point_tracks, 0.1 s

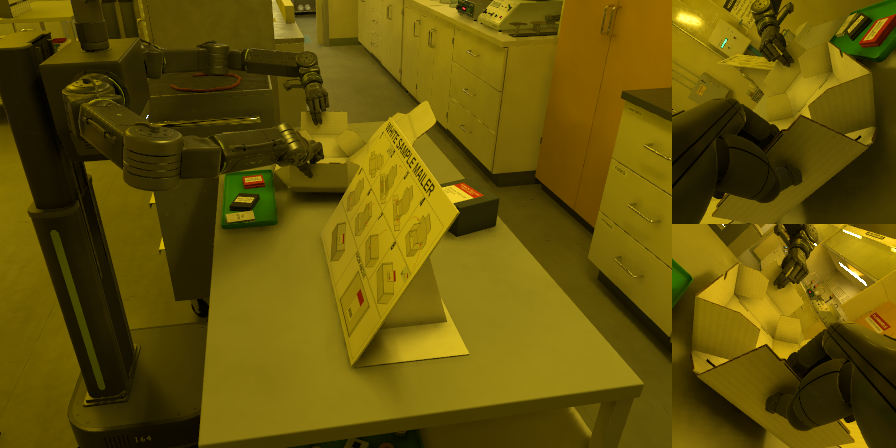R -62 -125 1315, 25 63 73, 11 -77 63, 0, tips 12 33 104, 20 41 105, 5 42 106, -9 36 47, -18 35 43. L -55 -308 1642, 23 96 14, -6 -13 99, 0, tips 13 -35 104, 20 -43 105, 5 -45 105, -8 -36 47, -18 -35 43. Base. Camera 621, -2 -87 -49
0: (293.5, 133.4, 1.227)
1: (308.4, 174.0, 1.309)
2: (309.5, 168.0, 1.321)
3: (0.012, 0.033, 0.104)
4: (0.020, 0.041, 0.105)
5: (0.005, 0.042, 0.106)
6: (-0.009, 0.036, 0.047)
7: (-0.018, 0.035, 0.043)
10: (307.1, 79.9, 1.625)
11: (316.6, 120.2, 1.652)
12: (316.8, 119.8, 1.632)
13: (0.013, -0.035, 0.104)
14: (0.020, -0.043, 0.105)
15: (0.005, -0.045, 0.105)
16: (-0.008, -0.036, 0.047)
17: (-0.018, -0.035, 0.043)
base: (0.000, 0.000, 0.000)

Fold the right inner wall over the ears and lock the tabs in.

0: (293.7, 133.1, 1.228)
1: (308.6, 173.7, 1.309)
2: (309.7, 167.8, 1.322)
3: (0.017, 0.055, 0.095)
4: (0.016, 0.030, 0.100)
5: (0.003, 0.029, 0.098)
6: (-0.009, 0.035, 0.047)
7: (-0.018, 0.034, 0.044)
10: (307.0, 79.9, 1.624)
11: (316.5, 120.3, 1.651)
12: (316.7, 119.9, 1.631)
13: (0.018, -0.056, 0.095)
14: (0.017, -0.032, 0.100)
15: (0.004, -0.032, 0.098)
16: (-0.008, -0.036, 0.046)
